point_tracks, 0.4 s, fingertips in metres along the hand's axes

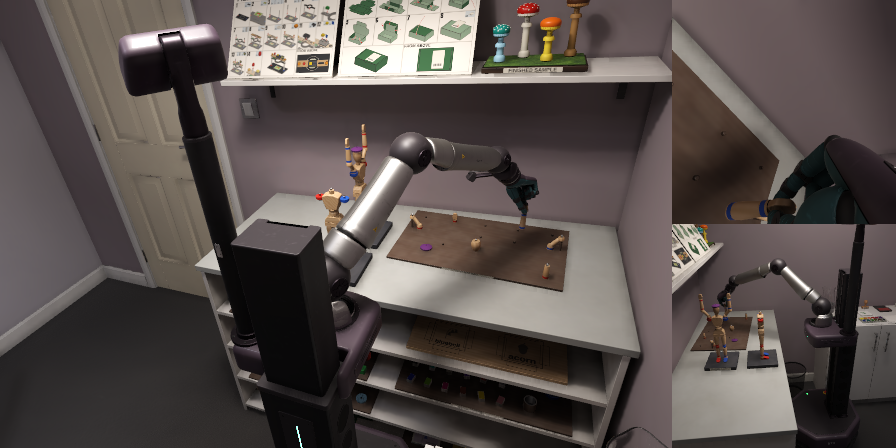R 592 -46 1372, 41 89 22, 58 -43 69, 0, tips 15 39 124, 16 58 125, 7 44 64, -10 42 57, -22 41 52. Base. Camera 859, -10 -86 -50
0: (511.5, 173.5, 1.346)
1: (522.8, 209.7, 1.365)
2: (524.6, 207.0, 1.379)
3 thumb: (0.015, 0.039, 0.124)
4 index: (0.016, 0.058, 0.125)
5 middle: (0.007, 0.044, 0.064)
6 ring: (-0.010, 0.042, 0.057)
7 little: (-0.022, 0.041, 0.052)
base: (0.000, 0.000, 0.000)

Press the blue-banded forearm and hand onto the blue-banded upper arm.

0: (548.5, 176.0, 1.312)
1: (560.7, 211.8, 1.337)
2: (561.1, 208.8, 1.352)
3 thumb: (0.016, 0.047, 0.122)
4 index: (0.017, 0.051, 0.123)
7 little: (-0.021, 0.041, 0.052)
